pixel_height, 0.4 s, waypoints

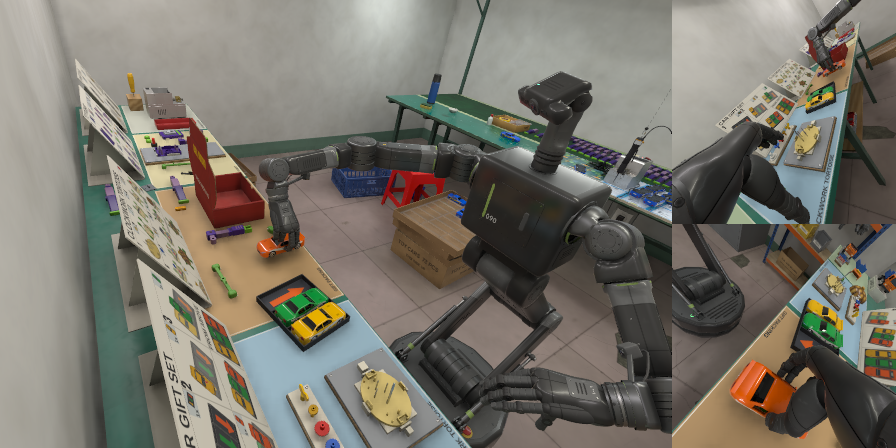R -78 654 886, -13 97 18, 57 22 -79, 49, tips 15 9 124, 24 74 126, 6 73 125, -10 40 59, -21 40 54. L 382 559 341, -35 93 13, 88 37 -30, 96, tips 15 12 123, 21 -106 124, 4 -106 125, -13 -107 122, -28 -104 102. Base. Camera 720, 7 54 84, 99 -12 0

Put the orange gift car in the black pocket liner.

R285227118500518500485t502524497i499487498m500488497r500501498l500501498 L513405161500500500500 B500500500
